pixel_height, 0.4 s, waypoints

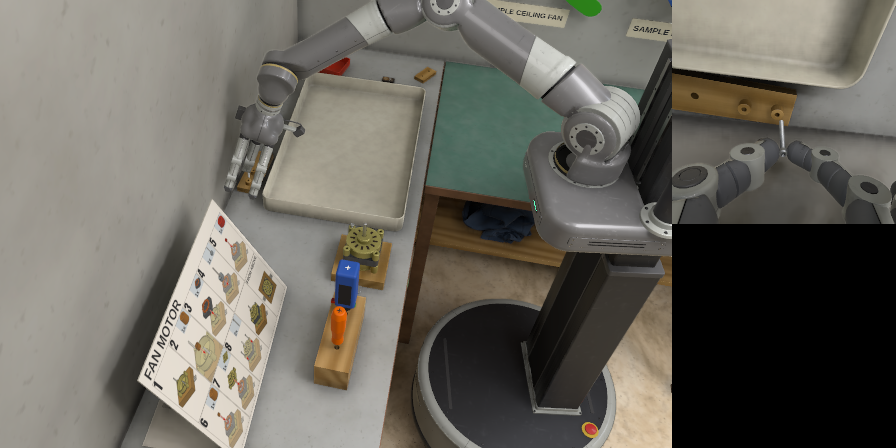R -182 1155 1257, -31 95 -2, -9 -5 -99, 6, tips 0 -16 176, 30 111 167, 0 13 178, -30 111 168. Camera 1255, 2 74 67, 100 -3 0

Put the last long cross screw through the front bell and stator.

R266164139501518507494t500502499i500499500m500496498r500499500
